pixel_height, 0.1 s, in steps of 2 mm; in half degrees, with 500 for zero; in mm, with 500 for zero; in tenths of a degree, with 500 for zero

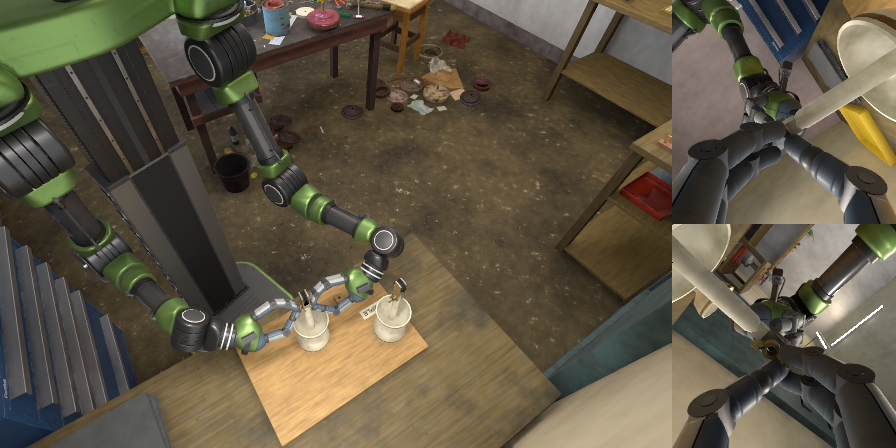R -106 853 388, 87 -6 49, -41 -62 66, 0, tips 0 -5 145, 12 5 146, -12 2 145. L -55 871 413, -90 4 -42, 30 76 -57, 0, tips 0 9 144, 12 -7 146, -12 -9 146. Base. Camera 1890, -1 80 60, 100 1 0

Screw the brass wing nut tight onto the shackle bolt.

R294312518544498520501t500507497i500488494m500495498 L315302510t500497499i500503499m500503499 B500500500
